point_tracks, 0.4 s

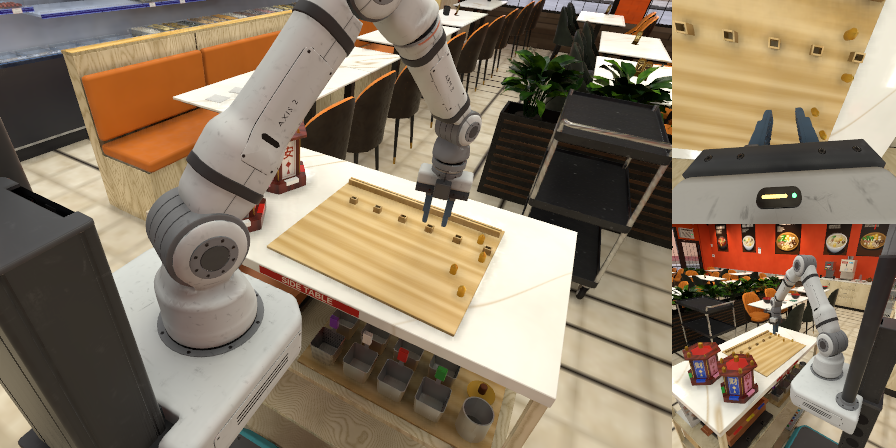R 226 -13 927, -6 81 59, 95 23 -23, 32. Base. Camera 1528, 6 -81 -58
0: (445.6, 170.7, 0.857)
1: (422.8, 214.7, 0.933)
2: (445.7, 219.9, 0.921)
base: (0.000, 0.000, 0.000)

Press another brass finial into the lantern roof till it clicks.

0: (468.5, 203.2, 0.834)
1: (443.5, 245.7, 0.910)
2: (467.3, 251.4, 0.898)
